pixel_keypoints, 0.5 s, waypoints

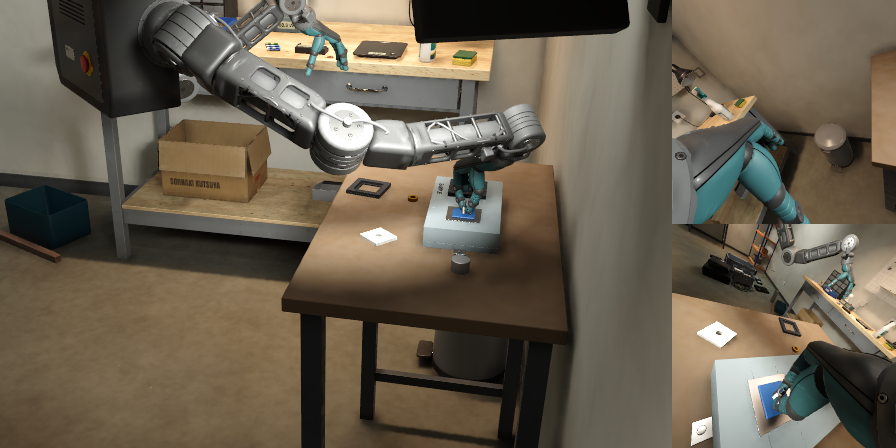R 269 -37 1680, -4 90 43, -55 -38 75, 0, tips 17 37 124, 16 57 125, 7 45 63, -10 43 56. L -25 -415 2189, -1 91 42, -82 23 -52, 96, tips 15 12 123, 21 -106 124, 4 -106 125, -13 -107 122. Base. Camera 740, 1 -91 -42

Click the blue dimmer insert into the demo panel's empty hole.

R634385499632471497624464500t499495500i500505500m500500500r500500500 L490200500 B500500500
